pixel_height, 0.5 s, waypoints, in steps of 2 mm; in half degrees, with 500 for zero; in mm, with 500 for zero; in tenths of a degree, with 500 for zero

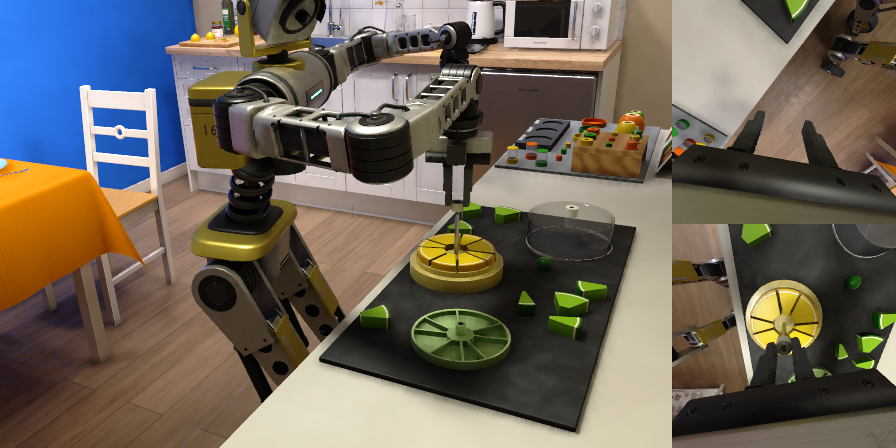R 199 432 1116, 0 100 0, 96 0 -28, 21. L 265 416 1580, 0 100 0, -100 0 4, 53. Base. Camera 1411, -2 39 92, 100 5 0

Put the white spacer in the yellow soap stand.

R457205483500500500479 L452123498500500500500 B500500500
